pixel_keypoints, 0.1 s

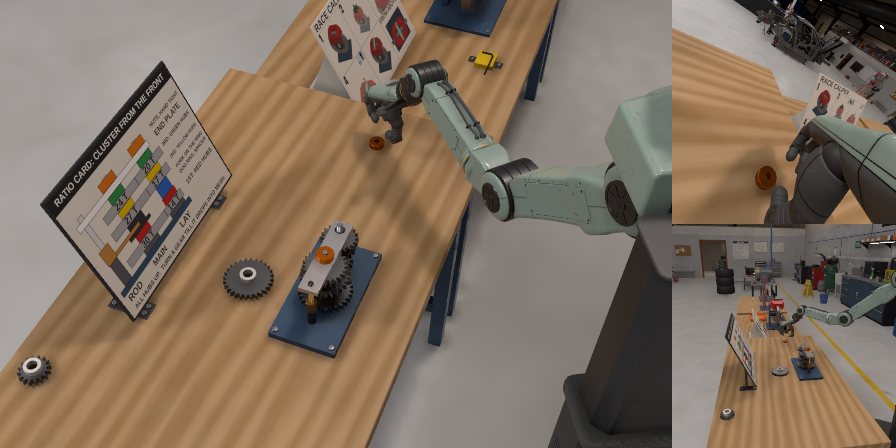R 109 -218 2098, -1 67 74, -47 -66 59, 26, tips 22 25 129, 22 88 131, 8 52 90, -13 48 80. Base. Camera 1464, 0 -67 -75

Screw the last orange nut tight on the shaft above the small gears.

R547302502550371501539352503t500500500i500500500m500500499r500500499 B500500500
